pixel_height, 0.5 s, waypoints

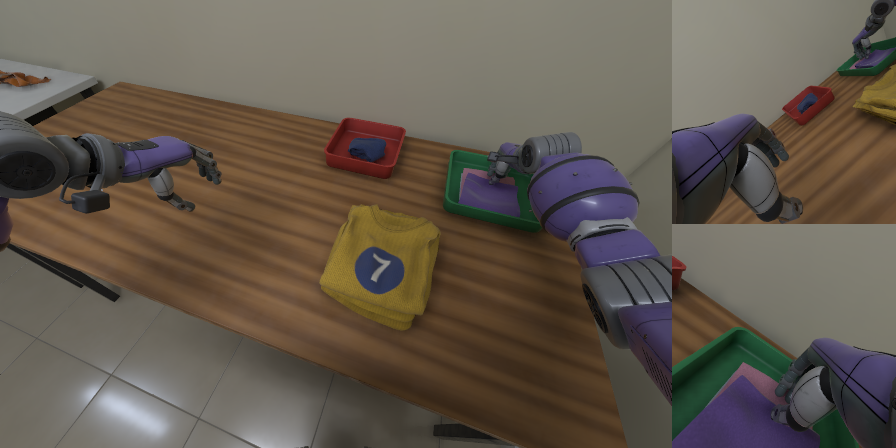R 421 468 532, 5 99 16, 33 -17 93, 11, tips 15 34 125, 21 60 125, 4 60 125, -13 61 122. L -241 328 334, 12 97 19, -49 23 -84, 49, tips 15 -15 124, 21 -79 125, 3 -80 126, -13 -80 122. Base. Head 0 52. Camera 505, 0 78 62, 100 0 0

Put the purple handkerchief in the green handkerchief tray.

R496168061500500500514t500493500i500506500m500507500r500506500 L200190178500500500501t500500500i500500500m500500500 B500500500 E500500
